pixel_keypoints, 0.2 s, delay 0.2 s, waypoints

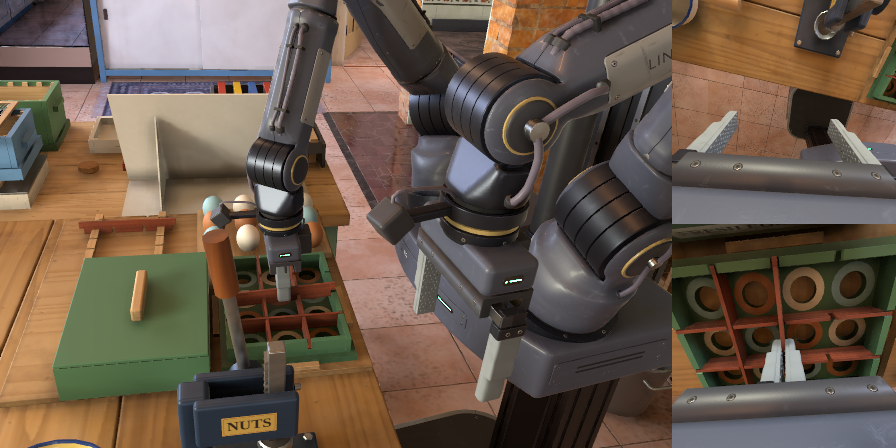R -84 107 958, -1 86 51, -19 -50 84, 3. L 110 107 552, -6 86 50, -33 -49 81, 110. Base. Camera 631, 6 -86 -50

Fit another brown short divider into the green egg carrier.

R446511507448611507446601503 L640505501585609500655746500 B500500500
